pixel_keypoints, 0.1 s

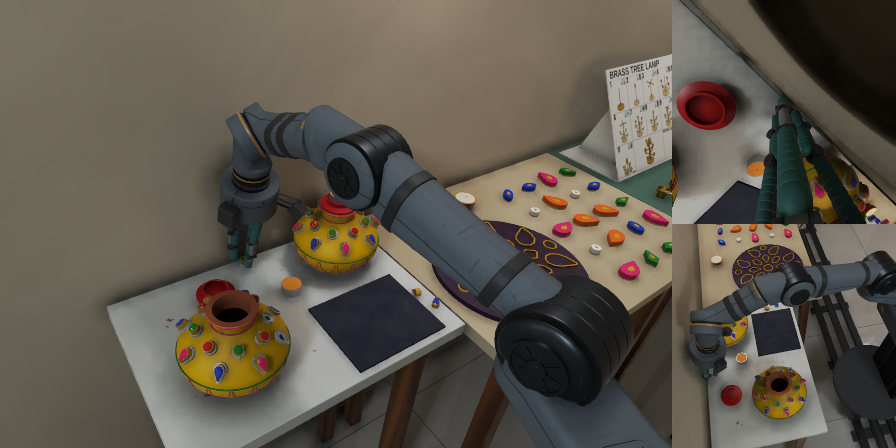R -180 60 988, -18 68 71, -53 -68 51, 22. Base. Camera 1426, 7 -80 -59

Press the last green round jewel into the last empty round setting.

R412483503413558503404535503 B500500500
